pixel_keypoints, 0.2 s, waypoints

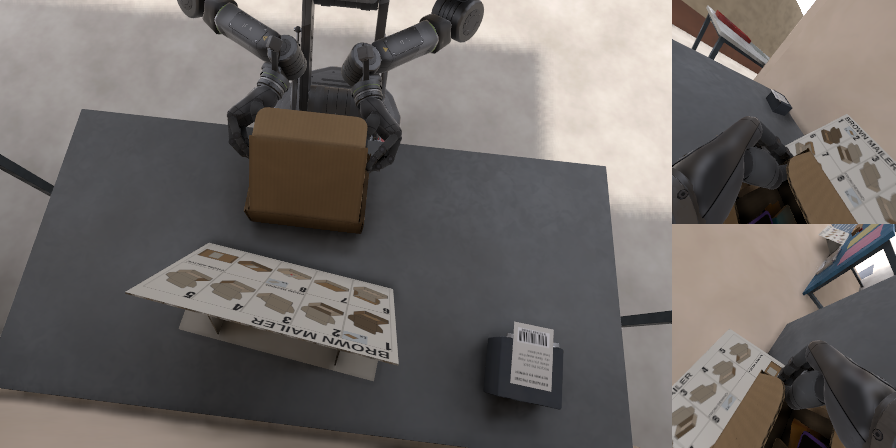R -171 -149 816, 18 97 -13, -98 18 -4, 0, tips 15 40 124, 19 53 125, 4 54 125, -13 53 121, -28 50 109. L 66 -123 811, -42 90 -11, -91 -41 9, 2, tips 16 -34 125, 20 -51 126, 5 -53 124, -12 -52 121, -27 -49 109. Base. Camera 1655, 1 -30 -95

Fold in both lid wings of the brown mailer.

R407308501420389502411392502t504528487i500486494m501493497r500497499l500500500 L555332500524404501538414500t500504499i500491500m500494500r500492500l500494500 B500500500
